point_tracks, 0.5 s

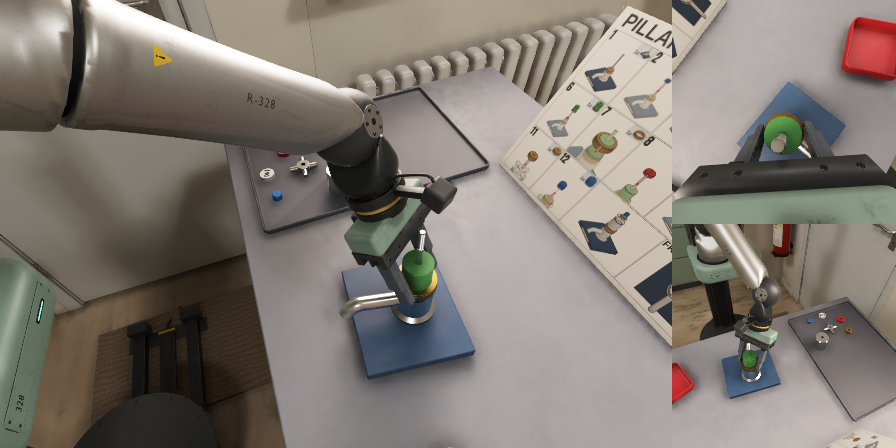R 106 69 500, 43 75 49, -57 65 -49, 54. Base. Camera 530, -9 -64 -76
0: (381.4, 204.9, 0.440)
1: (428.1, 256.0, 0.518)
2: (401.6, 296.8, 0.481)
base: (0.000, 0.000, 0.000)

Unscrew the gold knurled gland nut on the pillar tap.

0: (378.6, 238.3, 0.409)
1: (404.2, 257.2, 0.520)
2: (427.1, 295.8, 0.479)
